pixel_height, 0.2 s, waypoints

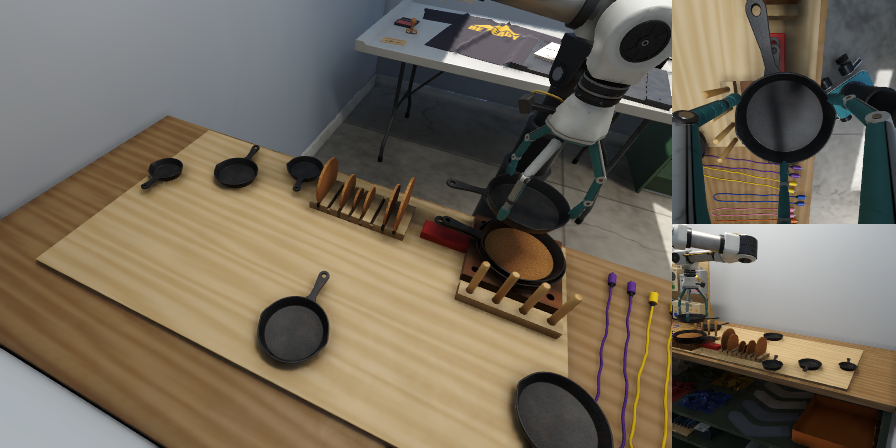R 389 422 475, 0 100 1, 82 0 57, 145, tips 0 -79 200, 68 40 200, -68 39 200. Base. Camera 596, 4 73 68, 100 -6 0

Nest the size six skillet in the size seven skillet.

R527197175500500500485t502523503i474481502m523484502 B509514500
